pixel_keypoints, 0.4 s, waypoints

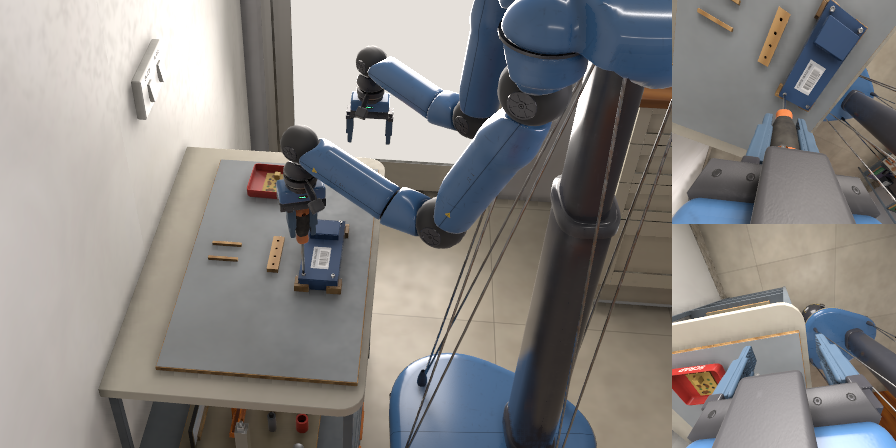R 85 -223 2285, 0 74 67, 100 7 -7, 86. L -72 9 1897, 0 74 67, 98 -14 16, 33. Base. Camera 1468, 0 -74 -67

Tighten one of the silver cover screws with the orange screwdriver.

R533310500 L463441501469509496461502506 B500500500
